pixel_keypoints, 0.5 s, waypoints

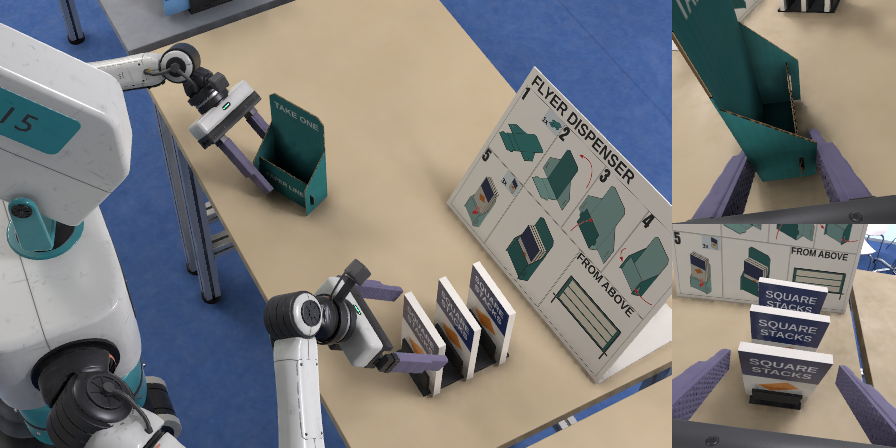R 117 154 1665, 67 12 73, 45 71 -54, 124. L -105 -88 1996, 64 74 21, -60 65 -47, 58. Base. Camera 1573, -1 -60 -80

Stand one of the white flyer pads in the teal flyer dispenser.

R526644503560607499599698507 L397351502428447502453408501 B500500500
